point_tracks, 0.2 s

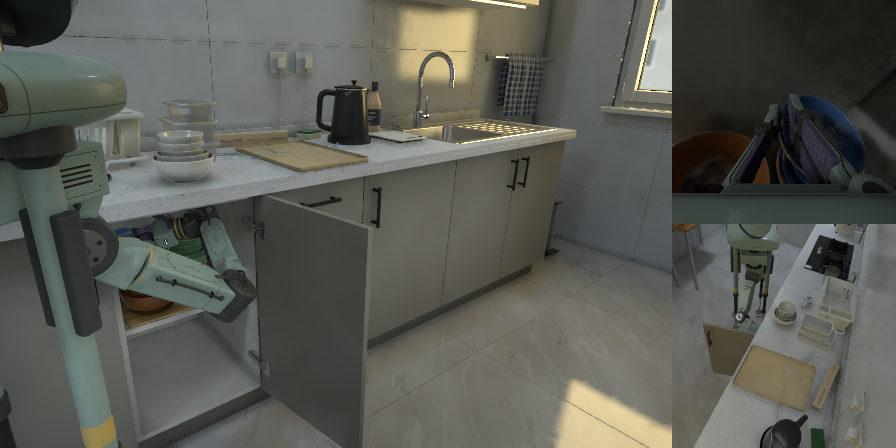R -608 55 1324, -96 26 -6, -23 -66 72, 9. Base. Camera 1150, 2 -94 -34
0: (165.5, 230.9, 1.332)
1: (124.1, 245.4, 1.314)
2: (125.2, 238.5, 1.335)
base: (0.000, 0.000, 0.000)

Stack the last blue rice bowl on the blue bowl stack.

0: (159.4, 228.2, 1.363)
1: (120.5, 244.4, 1.351)
2: (121.2, 240.0, 1.366)
